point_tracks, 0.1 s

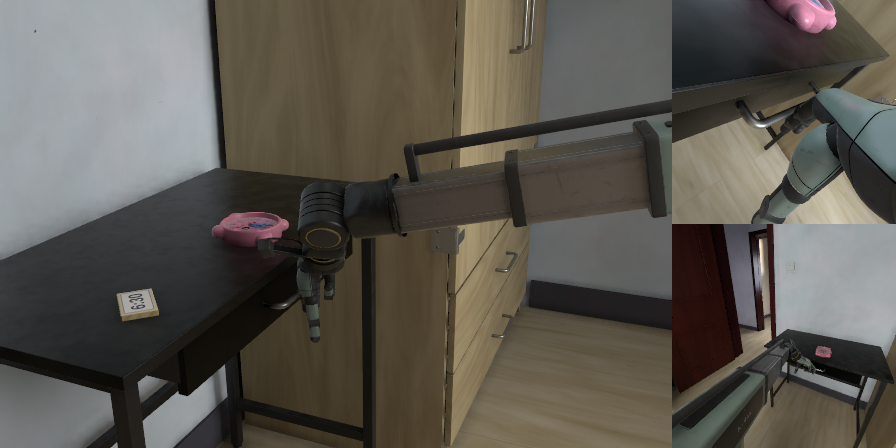R -37 146 1129, 2 95 33, -9 -32 94, 96, tips 15 -12 123, 23 95 127, 6 106 126, -10 40 66. Camera 521, -2 -94 -33
0: (309.7, 244.6, 1.090)
1: (314.1, 333.2, 1.075)
2: (309.7, 300.3, 1.184)
3: (0.015, -0.012, 0.123)
4: (0.023, 0.095, 0.127)
5: (0.006, 0.106, 0.126)
6: (-0.010, 0.040, 0.066)

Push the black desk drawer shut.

0: (307.3, 244.0, 1.092)
1: (311.8, 332.5, 1.077)
2: (307.3, 299.8, 1.186)
3: (0.015, -0.013, 0.123)
4: (0.024, 0.099, 0.126)
5: (0.006, 0.105, 0.126)
